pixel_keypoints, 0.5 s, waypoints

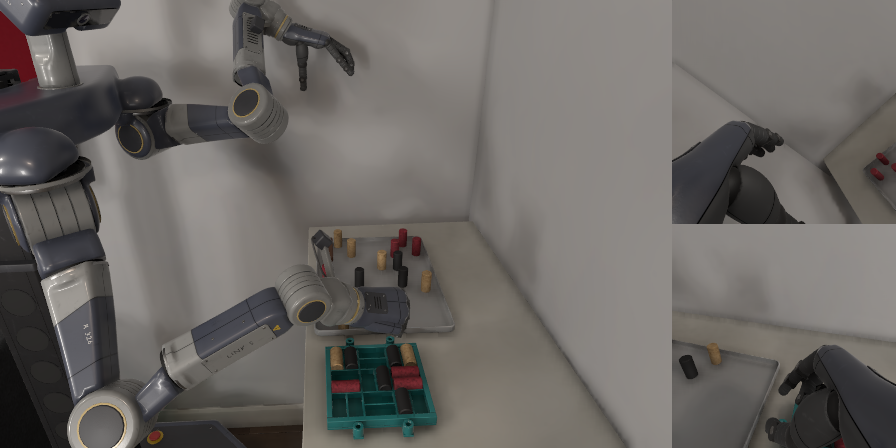R 92 164 845, 14 44 89, 99 -13 -9, 16, tips 15 25 124, 15 69 126, 7 43 74, -10 40 66, -21 39 60. L -23 -344 1092, 33 80 51, -94 25 22, 96, tips 15 12 123, 21 -106 124, 4 -106 125, -13 -107 122, -28 -104 102. Base. Camera 1471, -2 -89 -45

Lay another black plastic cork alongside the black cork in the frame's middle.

R515531719512555700531558695t500500500i500500500m500500500r500500499l501500499 L471205502467293502513270502 B500500500
